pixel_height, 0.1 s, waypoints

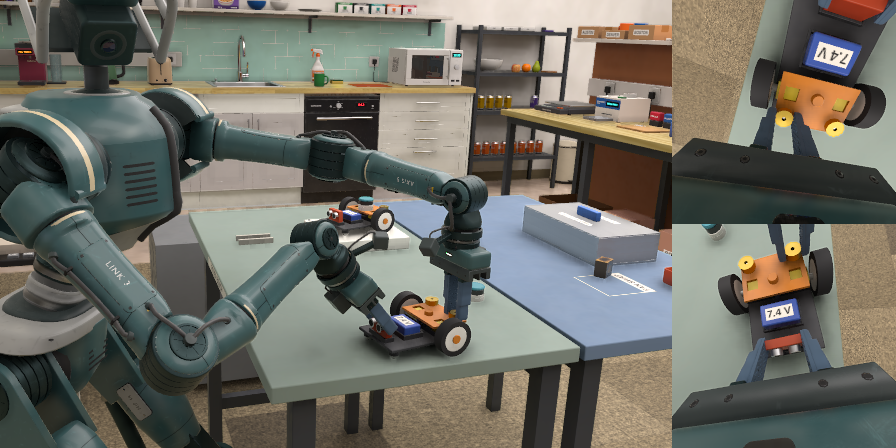R 90 482 1121, 55 77 31, 48 1 -88, 45. L 224 471 1152, 0 100 0, -47 0 88, 23. Base. Camera 535, 1 27 96, 100 -3 0

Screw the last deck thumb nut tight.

R380319054500500500497 L455309064500558500496 B500500500
